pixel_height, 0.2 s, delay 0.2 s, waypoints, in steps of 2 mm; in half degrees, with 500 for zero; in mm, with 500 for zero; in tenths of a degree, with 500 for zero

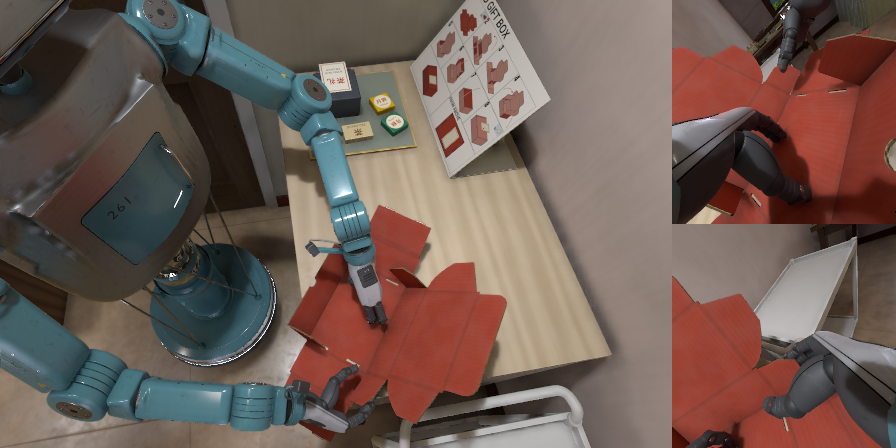R 53 828 64, 66 41 63, 47 42 -77, 48, tips 15 15 124, 21 79 125, 4 78 125. L 65 867 244, 0 100 -1, -45 1 89, 80, tips 15 0 124, 21 -93 125, 4 -97 124. Base. Camera 1704, 0 89 45, 100 -1 0

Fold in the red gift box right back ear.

R355361447500488499501t500500500i500499500m500500500 L360299410502500501499t501499500i500499500m501502501 B500500500
